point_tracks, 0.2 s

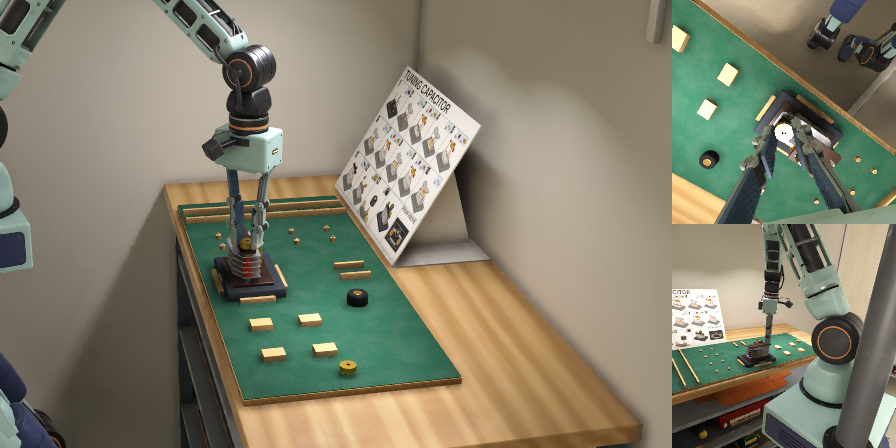R -147 16 1856, -4 93 38, -91 -19 37, 23. Base. Camera 851, 3 -92 -38
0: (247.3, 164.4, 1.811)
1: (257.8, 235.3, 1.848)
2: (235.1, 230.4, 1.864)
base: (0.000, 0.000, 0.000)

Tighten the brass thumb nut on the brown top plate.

0: (247.5, 164.4, 1.811)
1: (257.4, 234.1, 1.853)
2: (235.6, 231.6, 1.859)
